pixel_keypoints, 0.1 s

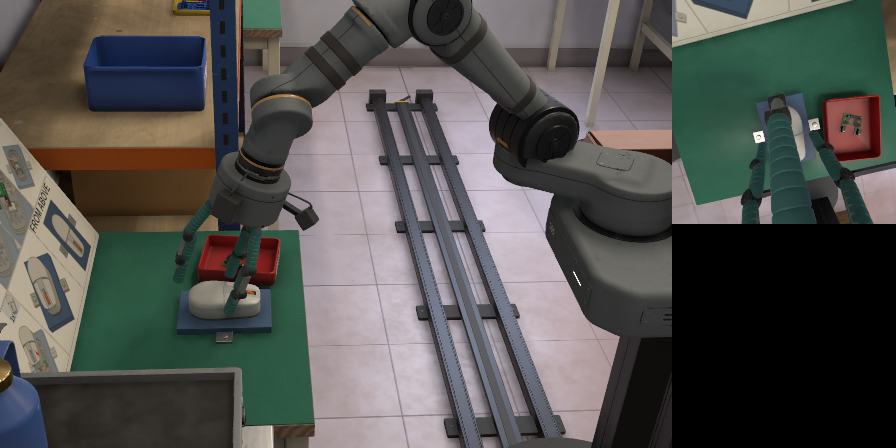R -177 87 1331, -36 80 48, -54 -60 60, 86. Camera 851, 4 -84 -54

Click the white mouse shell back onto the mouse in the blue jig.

R404460487396597488362528488
